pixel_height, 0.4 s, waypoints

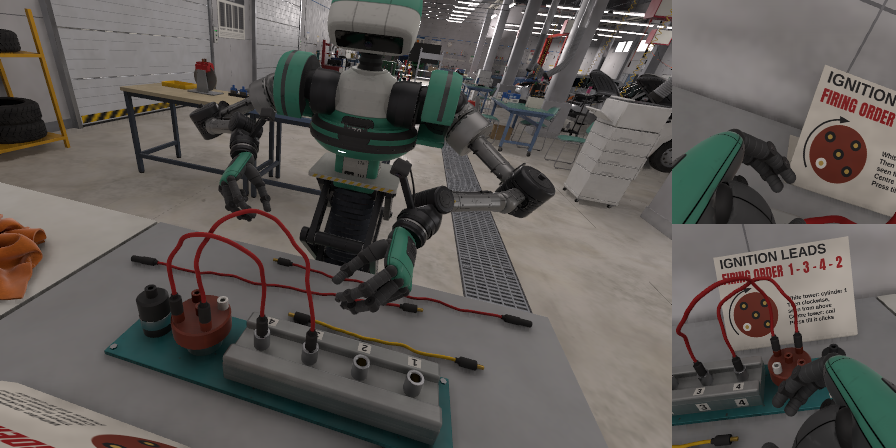R -132 325 619, 58 72 -38, -56 1 -83, 33, tips 15 23 124, 24 70 125, 6 71 126, -10 40 66, -21 39 60. L 48 321 383, -81 57 -16, -19 1 98, 32, tips 15 -23 124, 24 -70 125, 6 -70 125, -10 -40 65, -22 -39 59. Base. Camera 523, 6 48 88, 99 -11 0

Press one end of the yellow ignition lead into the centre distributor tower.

R257211197501499503500t500500500i500501500m501500500r500500500l499501500 L348288200501502497501t501500500i501500500m500500500r500499500l501500499 B500500500
